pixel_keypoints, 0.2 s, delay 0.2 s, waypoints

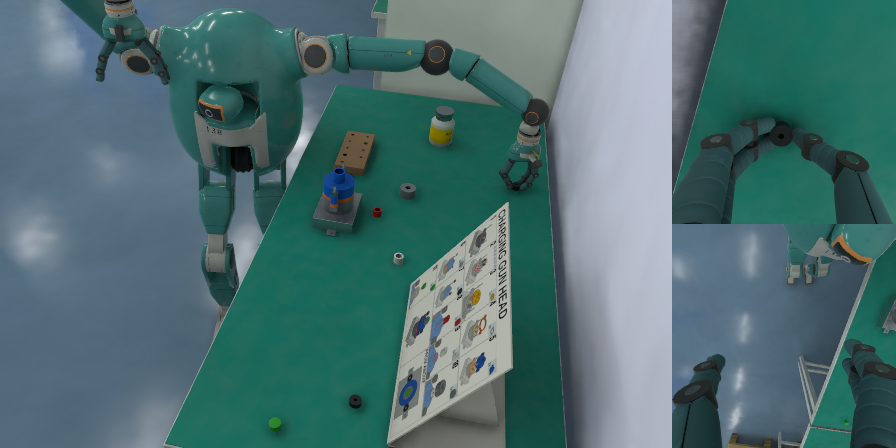R -466 -341 1434, -3 77 64, 100 0 4, 126, tips 0 -75 146, 12 74 147, -12 74 147. L 517 -115 1798, -4 77 64, -98 9 -17, 16, tips 0 16 145, 12 -17 147, -12 -17 146. Base. Camera 1067, 3 -77 -64

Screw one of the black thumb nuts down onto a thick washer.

R288202500266277500330279500 L689374490675428491683427489t500490496i500508497m500506498 B500500500
